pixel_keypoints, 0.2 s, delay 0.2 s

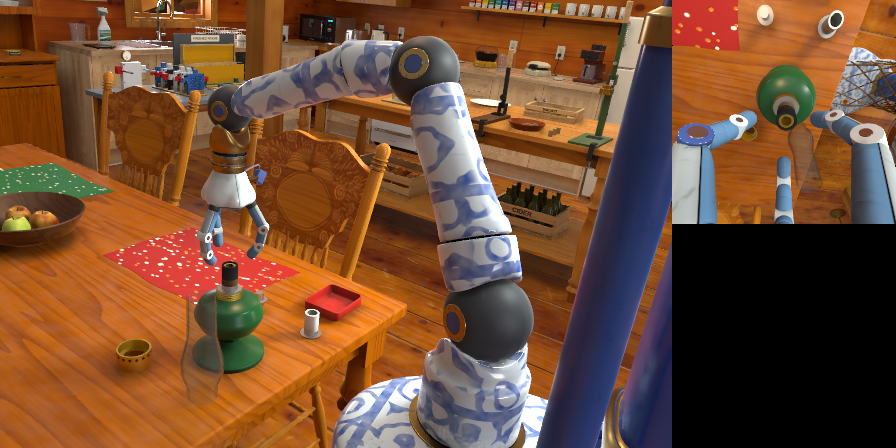R -193 45 1033, -9 92 37, 52 36 -77, 69, tips 0 -43 146, 37 21 146, -37 21 146. Base. Camera 654, 8 -93 -37

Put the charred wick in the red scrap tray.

R396444503386525501403552505t500501500i499500500m500500500 B500500500
